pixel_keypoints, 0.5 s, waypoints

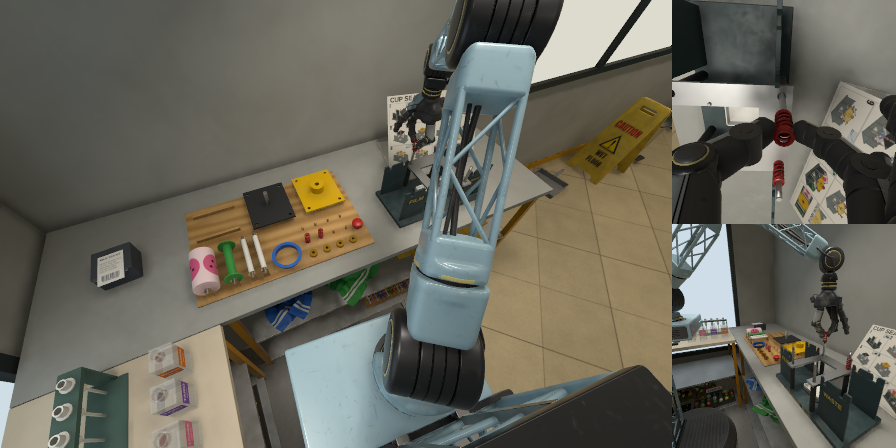R 296 -304 1026, -1 58 82, -40 -75 52, 13, tips 0 -19 175, 30 95 176, 0 17 177, -30 99 175. Base. Head -19 53. Camera 888, 0 -60 -80

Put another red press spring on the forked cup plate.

R587334509580380512577376505t500512495i500500500m500482492r500500500
